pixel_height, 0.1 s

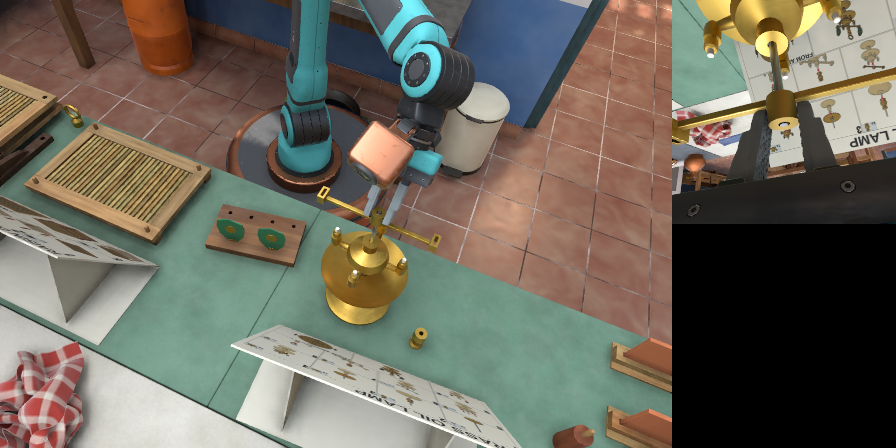R 117 595 449, -28 82 -50, 88 0 -48, 23. Camera 890, 6 81 58, 100 -8 0

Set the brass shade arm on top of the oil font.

R376222266500500500477
